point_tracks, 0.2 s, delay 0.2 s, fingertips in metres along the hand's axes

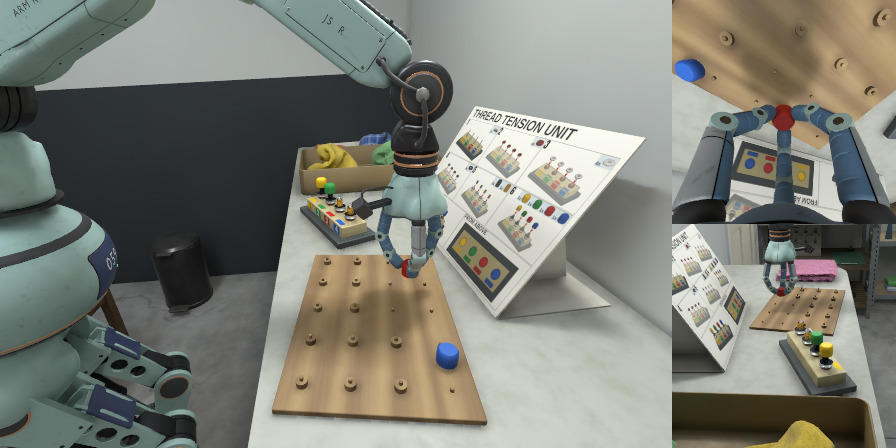R 117 61 518, 5 91 42, 1 -42 91, 22, tips 0 -19 146, 16 9 146, -17 10 146. Camera 1118, -5 -90 -43
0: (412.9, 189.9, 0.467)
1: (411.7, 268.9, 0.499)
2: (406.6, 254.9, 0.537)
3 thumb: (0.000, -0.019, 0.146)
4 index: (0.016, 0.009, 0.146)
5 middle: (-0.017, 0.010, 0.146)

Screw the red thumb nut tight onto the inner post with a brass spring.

0: (378.2, 154.6, 0.550)
1: (382.0, 222.0, 0.590)
2: (373.3, 217.2, 0.611)
3 thumb: (0.000, -0.007, 0.141)
4 index: (0.000, 0.000, 0.138)
5 middle: (-0.002, 0.001, 0.138)
